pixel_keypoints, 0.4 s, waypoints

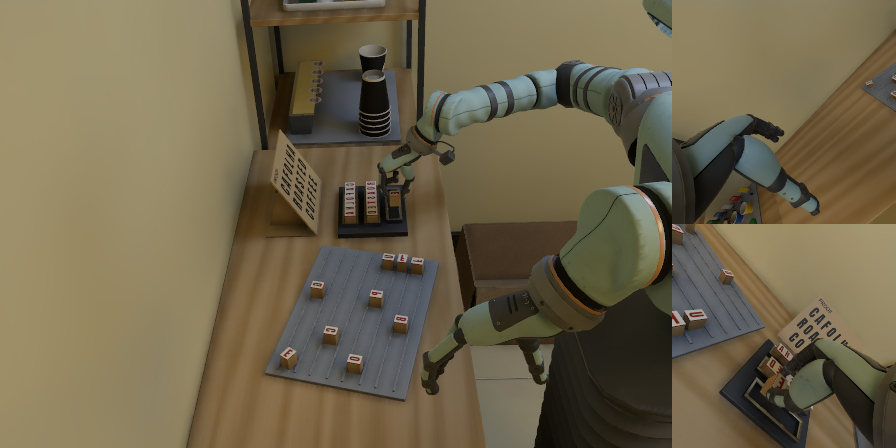R 120 -61 1398, 6 79 61, -100 3 6, 8, tips 13 24 104, 13 52 105, 5 37 53. L 140 142 635, 6 78 62, 100 -3 -6, 81, tips 13 10 103, 18 -89 104, 3 -89 105. Base. Camera 903, -6 -78 -62

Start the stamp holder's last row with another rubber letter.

R557383502562458503552459502t503527488i505474487m500500501 L659585500702723500594726500 B500500500
